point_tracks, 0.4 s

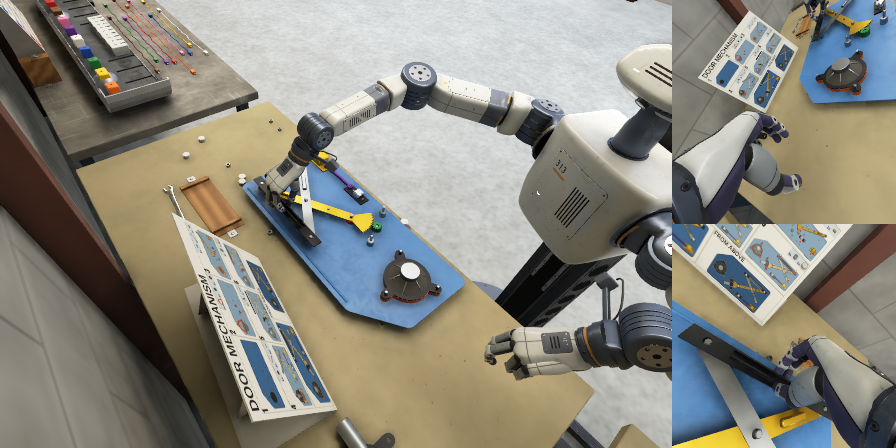R -141 -52 1010, -8 63 77, -81 42 -42, 8, tips 15 34 124, 24 56 125, 6 58 124, -10 43 56, -22 42 51. L 328 249 682, -6 63 77, 98 18 -7, 60, tips 15 -9 125, 24 -85 125, 6 -84 125, -10 -40 66, -22 -39 59. Base. Camera 826, 6 -63 -77
0: (281.9, 171.7, 0.917)
1: (287.8, 202.0, 1.016)
2: (278.8, 206.1, 1.004)
3: (0.015, 0.034, 0.124)
4: (0.024, 0.056, 0.125)
5: (0.006, 0.058, 0.124)
6: (-0.010, 0.043, 0.056)
7: (-0.022, 0.042, 0.051)
10: (545.5, 332.2, 0.589)
11: (535.3, 362.8, 0.679)
12: (491.0, 353.9, 0.685)
13: (0.015, -0.009, 0.125)
14: (0.024, -0.085, 0.125)
15: (0.006, -0.084, 0.125)
16: (-0.010, -0.040, 0.066)
17: (-0.022, -0.039, 0.059)
base: (0.000, 0.000, 0.000)

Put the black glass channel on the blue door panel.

0: (282.0, 173.7, 0.922)
1: (286.5, 204.3, 1.019)
2: (280.2, 207.2, 1.011)
3: (0.018, 0.058, 0.115)
4: (0.021, 0.041, 0.118)
5: (0.005, 0.049, 0.120)
6: (-0.010, 0.042, 0.056)
7: (-0.021, 0.041, 0.051)
10: (545.9, 332.2, 0.589)
11: (535.6, 362.8, 0.679)
12: (491.3, 353.9, 0.685)
17: (-0.021, -0.039, 0.059)
